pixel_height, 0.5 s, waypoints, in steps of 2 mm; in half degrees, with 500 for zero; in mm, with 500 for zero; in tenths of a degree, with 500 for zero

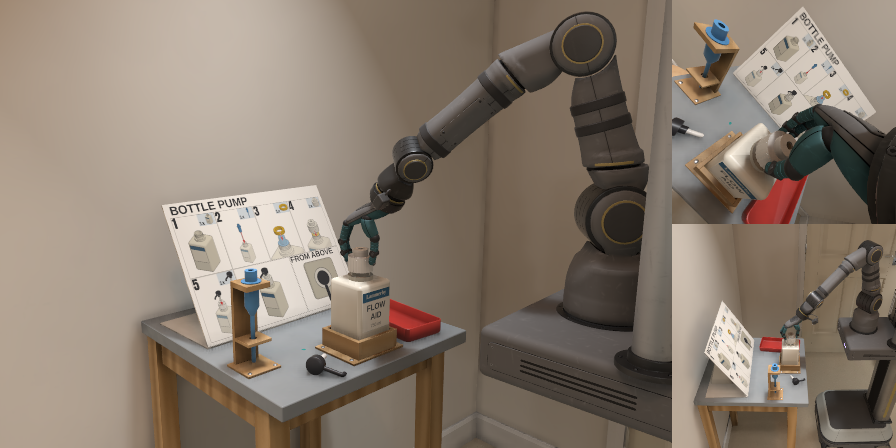R 43 282 1082, 1 100 0, -76 1 66, 39, tips 9 14 104, 19 65 105, 3 66 105. Base. Camera 1263, 0 20 98, 100 0 0

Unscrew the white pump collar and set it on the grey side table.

R360257491500441500485t505527493i498483496m501489498 B500500500
